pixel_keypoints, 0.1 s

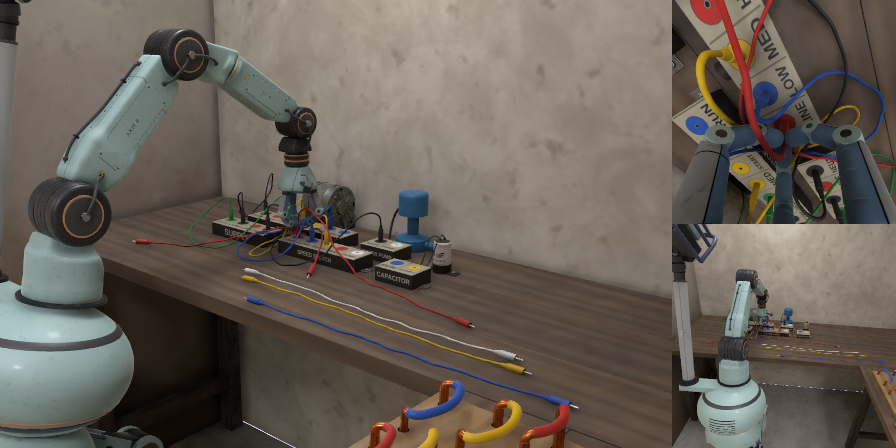R -91 6 1866, 1 96 26, -98 -4 19, 4, tips 0 -10 131, 9 5 131, -9 5 131. Base. Camera 560, -1 -96 -26

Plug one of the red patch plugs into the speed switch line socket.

R460438502465510502459510502t500512492i482490486m517491486 B500500500
